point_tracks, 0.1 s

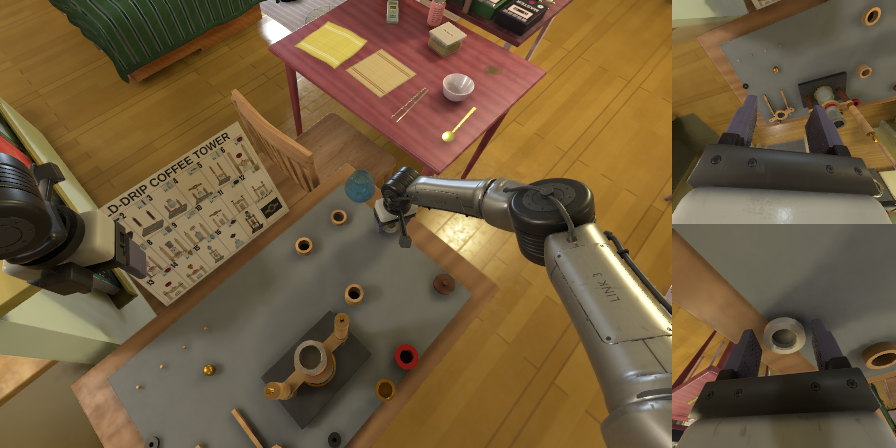R 150 -5 906, -1 45 89, -95 27 -14, 63. L -301 62 441, 0 45 89, 96 -25 13, 61. Base. Head -15 63. Camera 838, 0 -45 -89
0: (397.3, 198.8, 0.798)
1: (403.6, 217.3, 0.911)
2: (375.6, 225.5, 0.900)
10: (37.0, 230.7, 0.333)
11: (140.8, 261.0, 0.446)
12: (77.3, 277.5, 0.436)
base: (0.000, 0.000, 0.000)
head: (-0.255, 1.105)

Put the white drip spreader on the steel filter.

0: (397.0, 199.4, 0.800)
1: (403.3, 217.7, 0.913)
2: (375.4, 226.0, 0.901)
10: (37.1, 230.6, 0.333)
11: (140.9, 261.0, 0.446)
12: (77.4, 277.5, 0.436)
head: (-0.252, 1.105)
